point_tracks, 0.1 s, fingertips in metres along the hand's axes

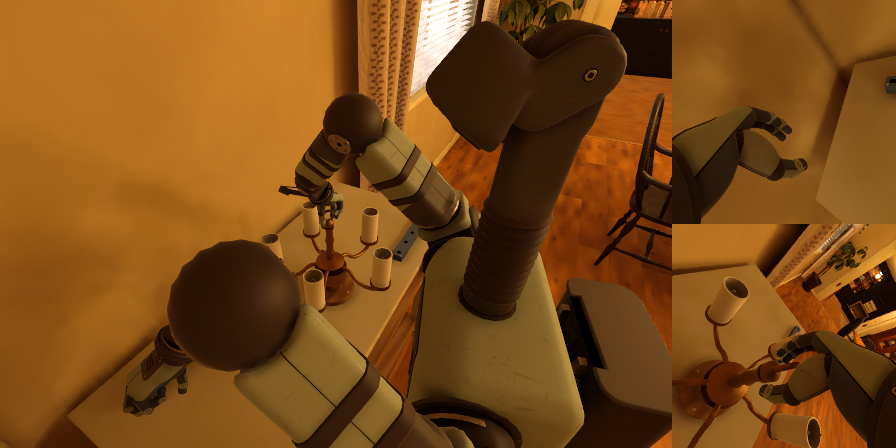R -19 -13 989, 2 81 58, 51 -51 69, 44, tips 13 11 104, 20 67 105, 5 68 105, -9 34 53. L -275 276 562, 2 80 59, 87 -30 38, 38, tips 13 -14 104, 20 -64 105, 5 -65 105, -8 -34 55. Base. Camera 1642, -2 -80 -60
0: (326.9, 180.9, 0.919)
1: (322.1, 224.3, 0.967)
2: (334.0, 212.9, 1.011)
3 thumb: (0.013, 0.011, 0.104)
4 index: (0.020, 0.067, 0.105)
5 middle: (0.005, 0.068, 0.105)
6 ring: (-0.009, 0.034, 0.053)
10: (136.9, 351.4, 0.491)
11: (182.3, 386.7, 0.573)
12: (143.7, 404.5, 0.551)
13 thumb: (0.013, -0.014, 0.104)
14 index: (0.020, -0.064, 0.105)
15 middle: (0.005, -0.065, 0.105)
16 ring: (-0.008, -0.034, 0.055)
base: (0.000, 0.000, 0.000)

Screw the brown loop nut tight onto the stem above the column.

0: (326.5, 181.0, 0.918)
1: (327.0, 225.3, 0.962)
2: (328.6, 212.2, 1.014)
3 thumb: (0.012, 0.011, 0.104)
5 middle: (0.006, 0.068, 0.105)
6 ring: (-0.009, 0.034, 0.055)
10: (136.9, 351.4, 0.491)
11: (182.2, 386.8, 0.573)
12: (143.7, 404.5, 0.551)
13 thumb: (0.012, -0.014, 0.104)
15 middle: (0.005, -0.064, 0.105)
